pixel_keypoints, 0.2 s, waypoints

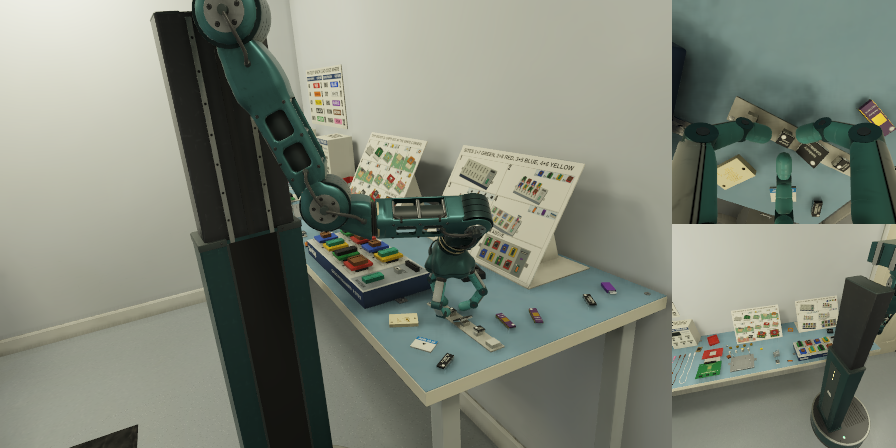R 244 183 929, 11 94 32, 37 26 -89, 31, tips 0 -24 136, 20 12 136, -21 12 136. Base. Camera 509, -11 -94 -32

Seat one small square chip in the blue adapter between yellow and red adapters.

R612552502605621505622638498t500500500i500500500m500500500 B500500500
